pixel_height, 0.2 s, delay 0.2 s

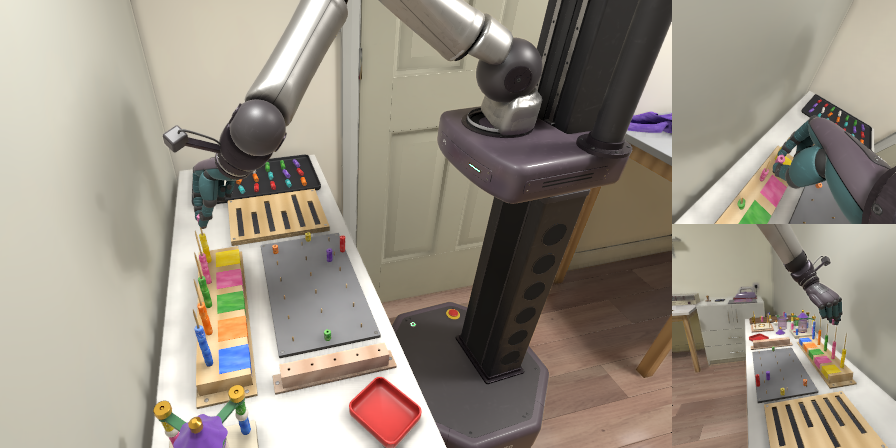R -242 434 622, -30 94 -17, -50 0 87, 1, tips 15 34 125, 16 57 126, 7 44 68, -10 41 60, -22 40 54. Base. Camera 611, -1 59 81, 100 1 0

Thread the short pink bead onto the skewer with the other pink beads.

R193222170500500500499t500507498i501494498m500500500r500500500l500500500 B500500500
